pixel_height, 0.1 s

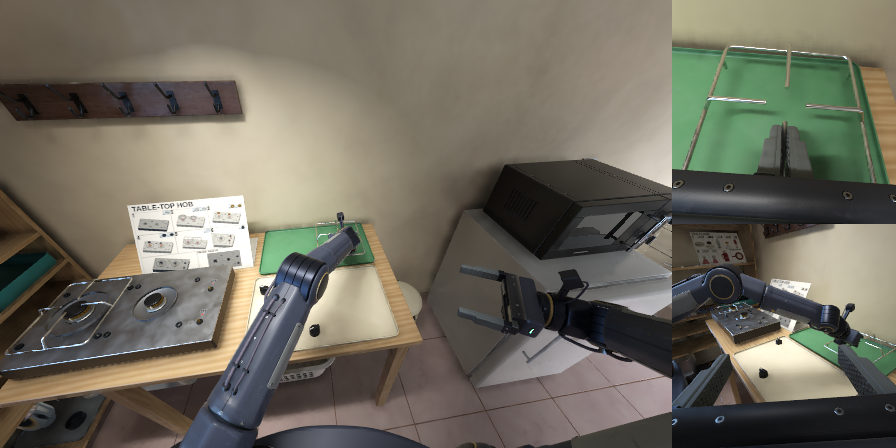R 282 412 299, -90 12 43, 43 -3 90, 110. L 16 647 731, -10 66 74, 99 0 13, 5. Base. Camera 726, 0 61 79, 100 0 0

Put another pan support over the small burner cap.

R465289314500500500500 L330239101500500500495
